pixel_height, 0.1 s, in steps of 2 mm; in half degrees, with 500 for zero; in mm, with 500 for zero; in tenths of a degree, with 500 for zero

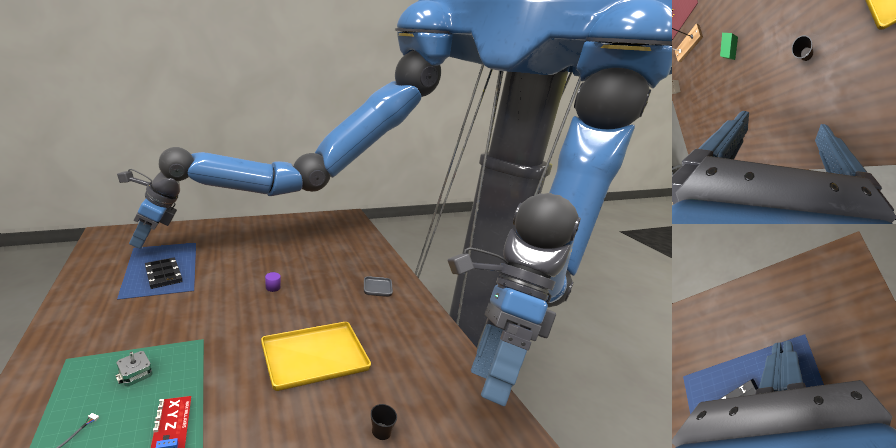R -452 482 861, -50 87 -6, -12 1 99, 2. L 226 407 397, -29 87 -40, 23 47 85, 94. Base. Camera 1372, 2 43 90, 100 -5 0

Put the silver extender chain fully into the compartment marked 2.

R143240453501493499504 L488378483 B500500500
